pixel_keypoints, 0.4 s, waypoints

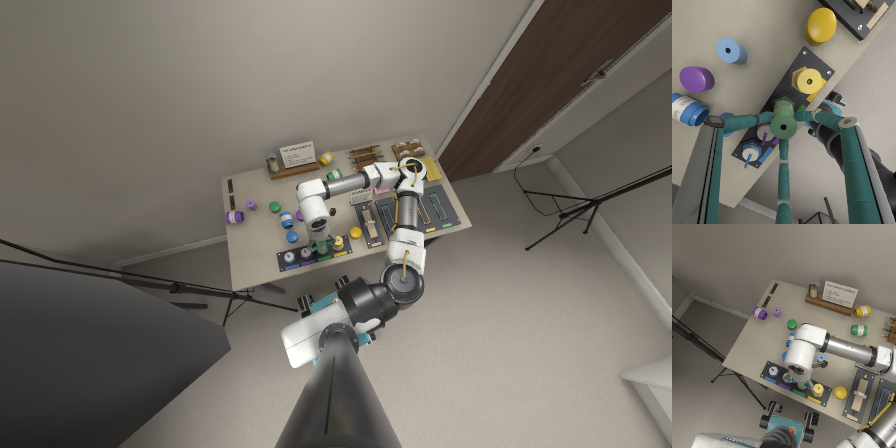R -62 78 931, 0 38 93, 35 87 -35, 34, tips 0 -23 199, 20 12 199, -20 11 199. Camera 1014, 0 -36 -93

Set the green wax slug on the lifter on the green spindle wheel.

R482513513483522509485534514t500510497i487493496m515490495
